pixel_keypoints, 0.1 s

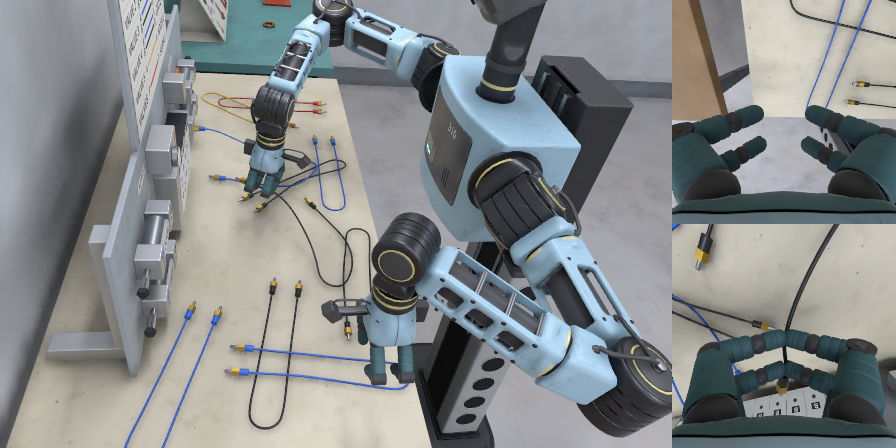R -161 -70 1223, -18 73 65, -26 61 -75, 0, tips 19 -4 109, 19 6 109, -19 5 109, -19 -5 109. L 60 196 788, -11 75 65, -13 -66 74, 36, tips 19 26 111, 19 -26 110, -19 -26 110, -19 26 110. Base. Camera 842, 11 -75 -65

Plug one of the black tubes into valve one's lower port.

R414394506408454506407465502t500515484i500478477m500479477r500520477 L554619500537676502544728498t500500499i500499500m500499500r500501500 B500500500
